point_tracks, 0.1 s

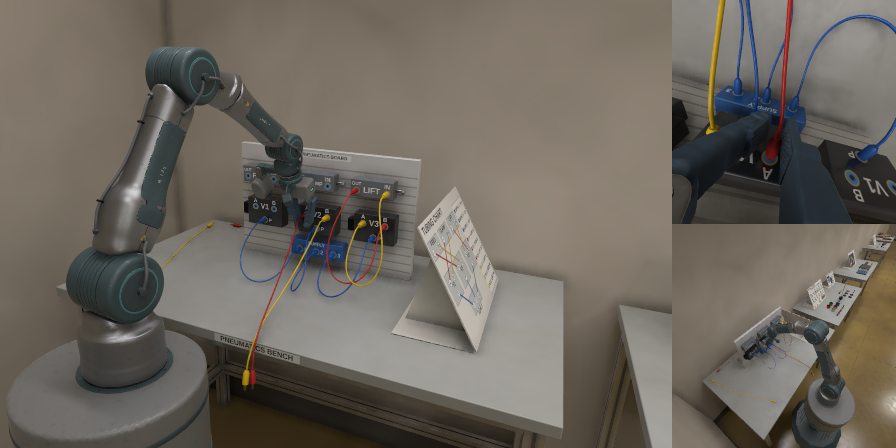R -104 -5 1435, 12 78 61, -92 -15 37, 18. Base. Camera 593, 3 -95 -31
0: (291.7, 186.7, 1.362)
1: (304.7, 222.1, 1.428)
2: (293.1, 220.2, 1.442)
base: (0.000, 0.000, 0.000)

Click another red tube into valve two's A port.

0: (291.8, 186.8, 1.363)
1: (302.0, 221.8, 1.432)
2: (295.8, 220.8, 1.439)
